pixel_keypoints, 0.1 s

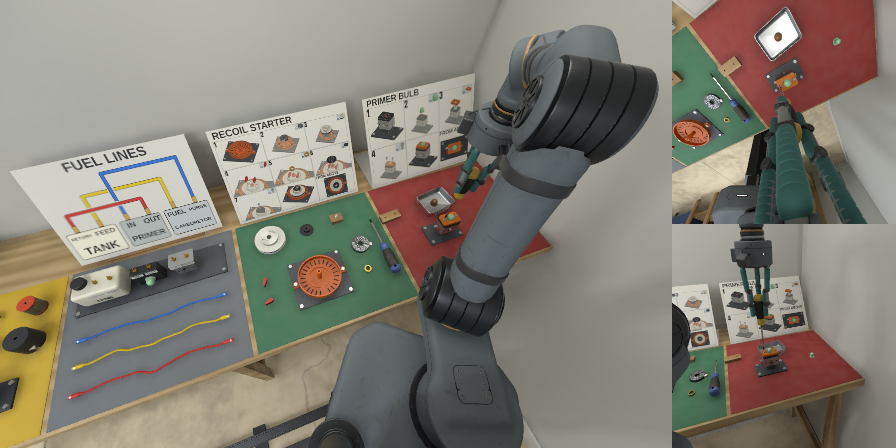R 325 -102 693, 0 54 84, 82 -48 31, 31. Camera 772, 0 -54 -84

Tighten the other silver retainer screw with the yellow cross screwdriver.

R649384501625446499629432501
